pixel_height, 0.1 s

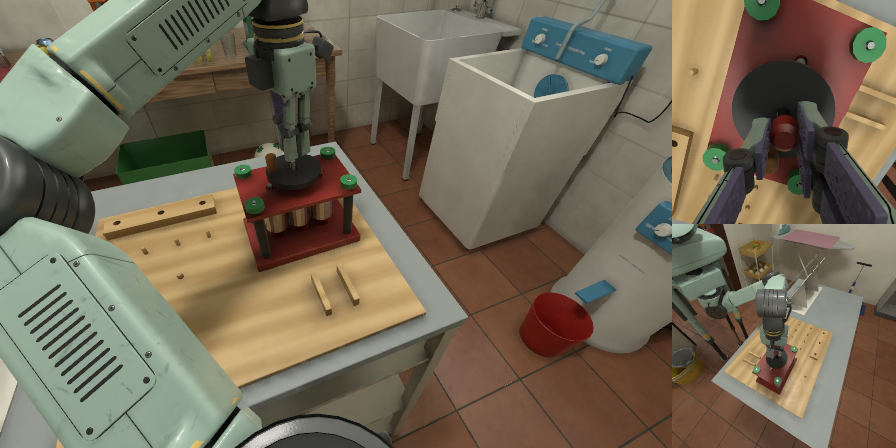R -73 269 458, 0 100 0, 67 0 -74, 20. Base. Head -10 45. Camera 492, 0 70 71, 100 0 0

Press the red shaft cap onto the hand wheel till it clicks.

R290146215500500500492 B500500500
